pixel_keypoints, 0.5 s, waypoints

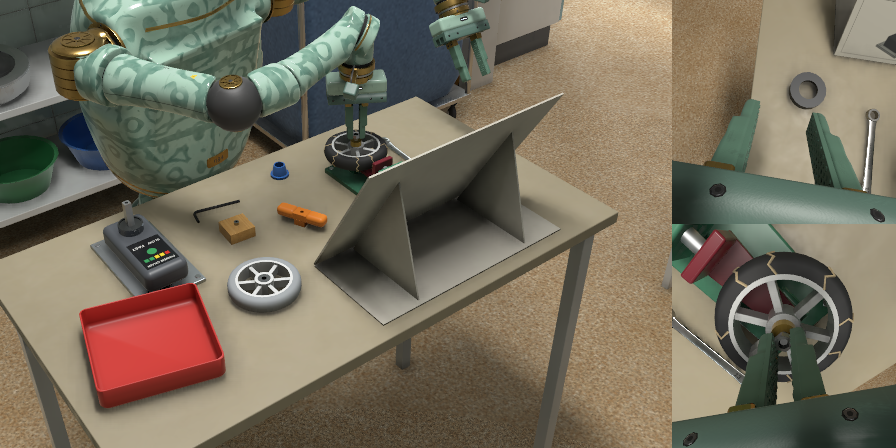R 39 -181 1726, 1 80 60, -99 7 -8, 12. L 282 -308 1793, 34 94 5, -85 33 -41, 40. Camera 1799, -1 -80 -60

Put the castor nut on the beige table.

R519277499521356503518363495 L617189500
